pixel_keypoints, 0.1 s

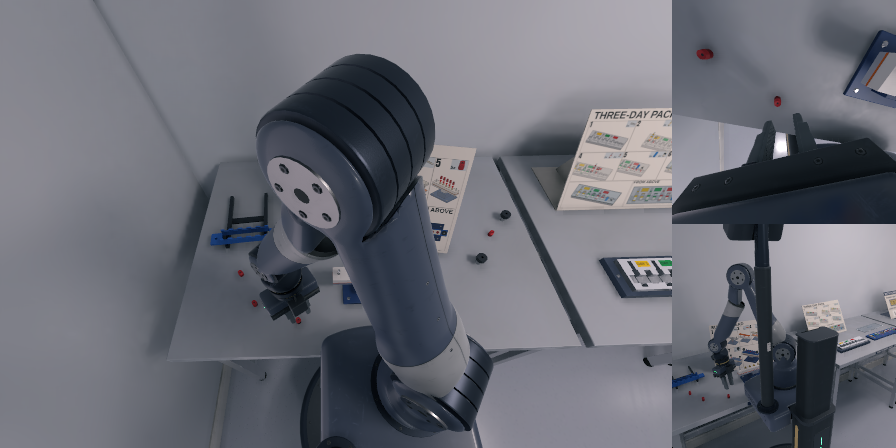R -85 205 664, 9 66 75, 83 -46 31, 28. Base. Head -2 56. Camera 744, 0 -56 -83

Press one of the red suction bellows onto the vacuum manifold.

R450595518452641514470626513 B500500500
